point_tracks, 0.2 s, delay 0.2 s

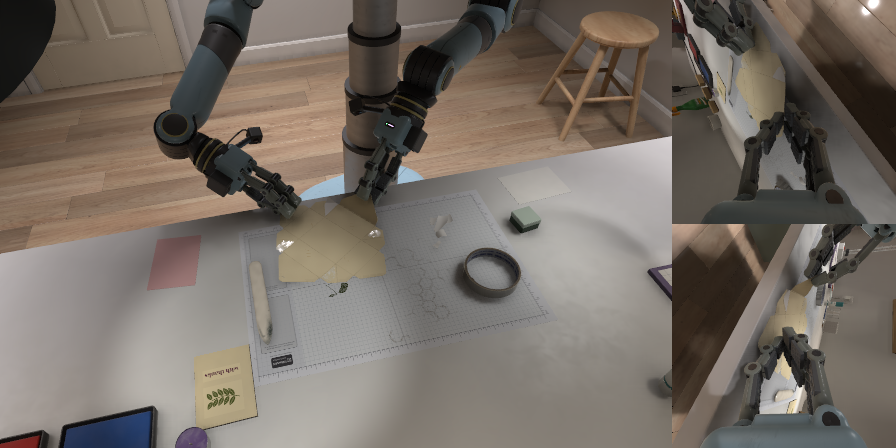R -77 -26 795, 84 55 4, 36 -50 -79, 0. L 50 -49 799, -45 88 14, 48 11 87, 0. Camera 580, -4 -68 -73
0: (230.8, 169.2, 0.791)
1: (288.4, 210.8, 0.803)
2: (291.8, 204.7, 0.787)
10: (396.3, 130.6, 0.783)
11: (366.4, 195.2, 0.808)
12: (361.4, 193.4, 0.790)

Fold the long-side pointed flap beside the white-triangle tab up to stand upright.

0: (231.1, 170.6, 0.793)
1: (288.6, 212.2, 0.805)
2: (292.0, 206.0, 0.789)
10: (396.5, 130.7, 0.783)
11: (366.5, 195.3, 0.808)
12: (361.6, 193.4, 0.791)
